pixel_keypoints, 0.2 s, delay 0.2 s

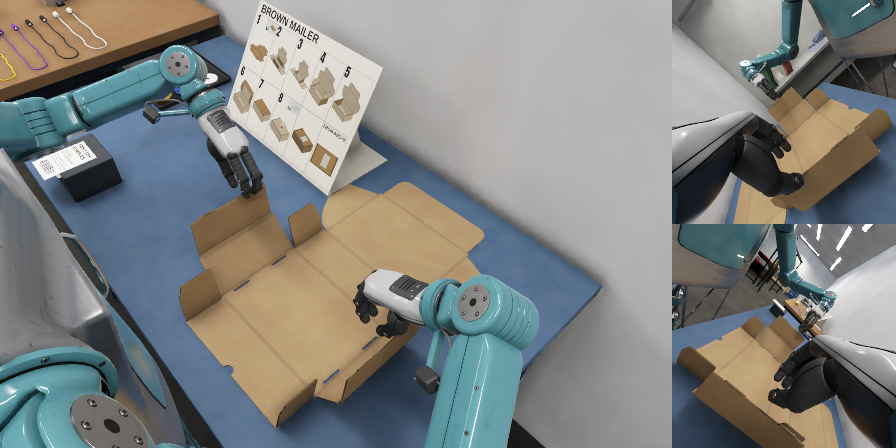R 56 138 718, -15 54 83, -66 -67 32, 12, tips 15 33 124, 21 60 125, 4 61 125. L -172 -69 912, 16 79 59, -66 -36 66, 35, tips 15 -22 124, 21 -72 126, 4 -72 125. Base. Camera 1597, 0 -68 -73

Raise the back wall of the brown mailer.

R502518595503598575488574579t500500500i500501500m500500500 L436339537442420535462434532t500500500i500500500m500500500 B500500500
